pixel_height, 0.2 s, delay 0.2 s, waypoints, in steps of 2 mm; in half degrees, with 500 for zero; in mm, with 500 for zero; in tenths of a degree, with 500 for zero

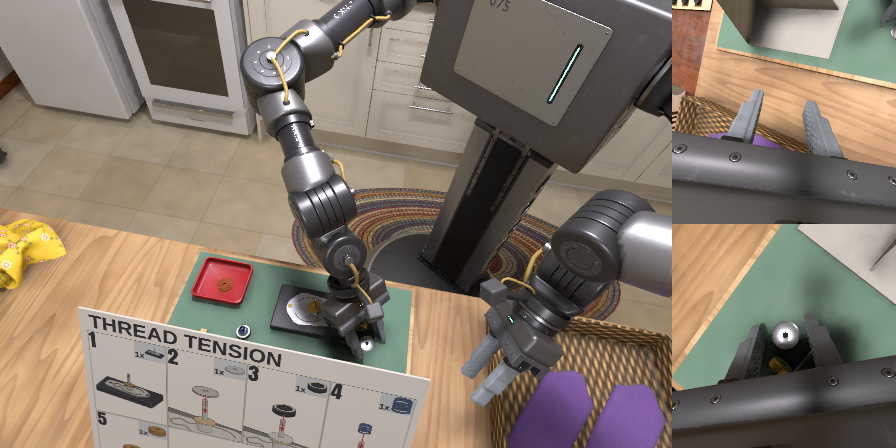R 102 712 280, 32 87 -38, -77 0 -64, 44. L 234 583 174, -47 76 -45, 7 54 84, 44. Base. Camera 1540, 5 79 61, 100 -6 0

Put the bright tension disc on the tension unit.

R368342413500501500490 L476381478 B500500500
